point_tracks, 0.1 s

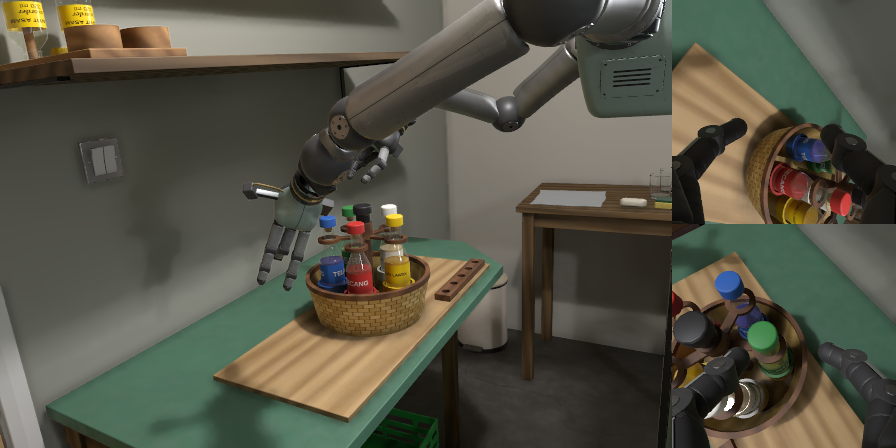R 56 -120 1319, -58 81 -12, -46 -20 87, 54, tips 0 -37 145, 23 102 129, 0 35 147, -23 102 129. L -103 18 961, -38 48 79, 4 -84 54, 58, tips 0 38 145, 23 -101 131, 0 -37 147, -23 -102 129. Camera 564, -9 -96 -26
0: (385.1, 136.7, 1.333)
1: (365.1, 176.5, 1.287)
2: (350.5, 173.0, 1.351)
3: (0.000, -0.037, 0.145)
4: (0.023, 0.102, 0.129)
5: (0.000, 0.035, 0.147)
6: (-0.023, 0.102, 0.129)
10: (300.1, 198.4, 0.867)
11: (280.1, 214.9, 0.982)
12: (275.9, 251.5, 0.940)
13: (0.000, 0.038, 0.145)
14: (0.023, -0.101, 0.131)
15: (0.000, -0.037, 0.147)
16: (-0.023, -0.102, 0.129)

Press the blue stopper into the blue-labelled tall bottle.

0: (391.8, 133.8, 1.364)
1: (372.6, 172.5, 1.317)
2: (358.0, 169.3, 1.381)
4: (0.023, 0.102, 0.130)
6: (-0.023, 0.102, 0.130)
10: (300.0, 198.6, 0.867)
11: (280.0, 215.0, 0.982)
12: (275.8, 251.9, 0.940)
13: (0.000, 0.039, 0.145)
14: (0.023, -0.103, 0.128)
15: (0.000, -0.038, 0.147)
16: (-0.023, -0.102, 0.130)
